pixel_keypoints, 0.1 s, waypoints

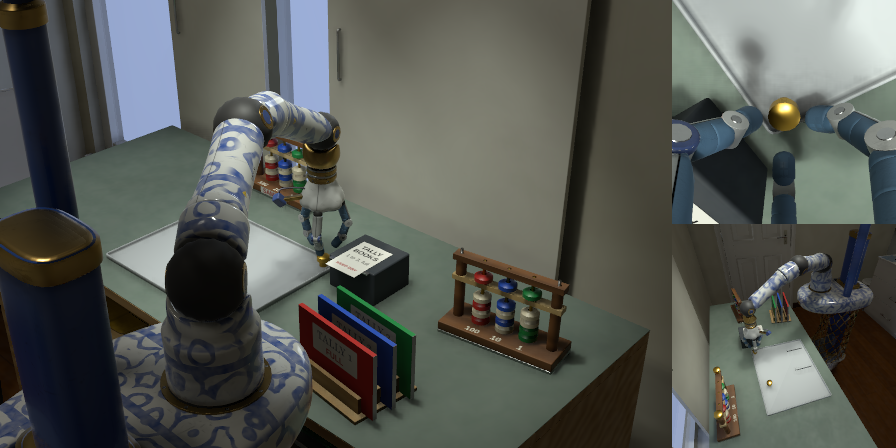R -27 39 1932, 1 87 48, 22 -47 85, 36, tips 0 -26 147, 23 13 147, -22 13 147. Base. Camera 1029, -1 -87 -49

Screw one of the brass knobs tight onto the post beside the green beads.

R486451500484537502489519499i500500500m500500500 B500499500
